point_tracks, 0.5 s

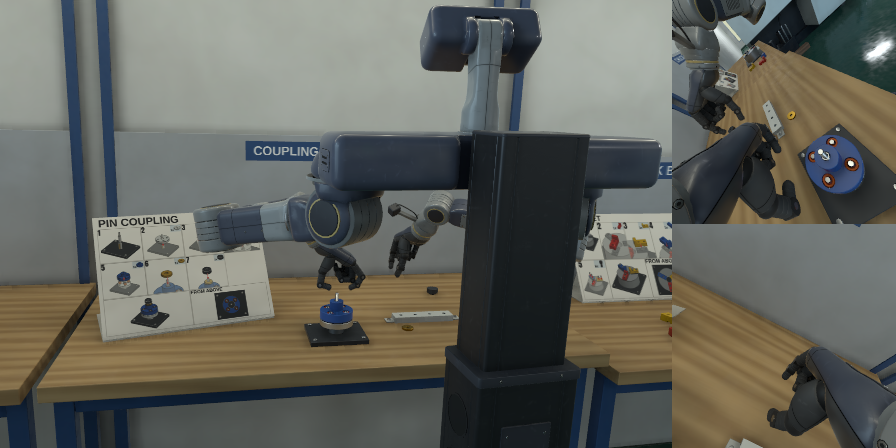R 159 120 1545, -29 93 20, -18 -26 95, 30, tips 15 16 124, 15 78 126, 6 43 74, -10 40 66, -21 39 60. L 9 170 1434, -4 98 20, -99 -1 -14, 27, tips 16 -18 107, 16 -76 107, 6 -44 74, -10 -40 66, -21 -39 60. Base. Camera 548, 3 -98 -20
0: (407.6, 225.8, 1.520)
1: (396.3, 270.2, 1.521)
2: (391.1, 264.0, 1.569)
3: (0.015, 0.016, 0.124)
4: (0.015, 0.078, 0.126)
5: (0.006, 0.043, 0.074)
6: (-0.010, 0.040, 0.066)
7: (-0.021, 0.039, 0.060)
10: (340.5, 244.1, 1.410)
11: (329.5, 290.5, 1.430)
12: (347.8, 290.3, 1.437)
13: (0.016, -0.018, 0.107)
14: (0.016, -0.076, 0.107)
15: (0.006, -0.044, 0.074)
16: (-0.010, -0.040, 0.066)
17: (-0.021, -0.039, 0.060)
base: (0.000, 0.000, 0.000)

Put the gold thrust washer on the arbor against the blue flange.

0: (428.9, 231.6, 1.640)
1: (425.9, 273.9, 1.642)
2: (417.9, 268.4, 1.688)
4: (0.015, 0.079, 0.126)
10: (396.0, 255.2, 1.412)
11: (383.6, 300.3, 1.439)
12: (402.0, 301.9, 1.434)
13: (0.016, -0.018, 0.106)
14: (0.016, -0.076, 0.108)
15: (0.006, -0.044, 0.075)
